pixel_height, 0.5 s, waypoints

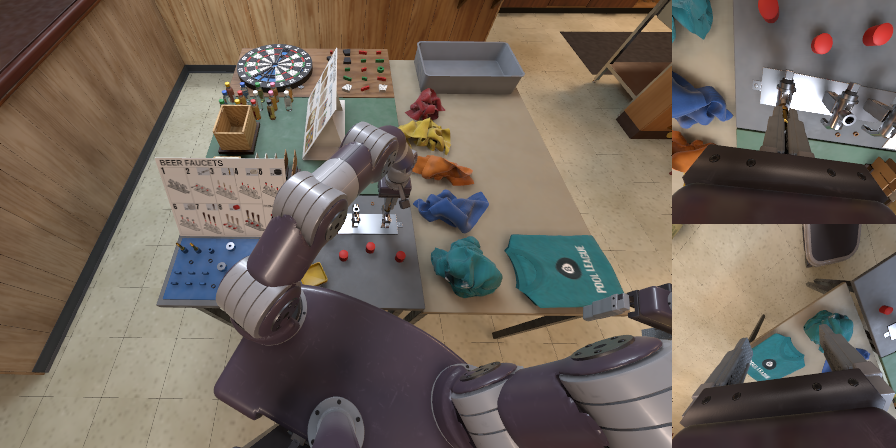R 552 561 96, 0 100 0, -91 0 42, 94. L 180 777 522, 0 100 1, -100 0 2, 8. Base. Head 25 60. Camera 921, 0 87 50, 100 0 0

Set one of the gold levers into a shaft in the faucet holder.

R619323360 L388205135500500501498 B500500500
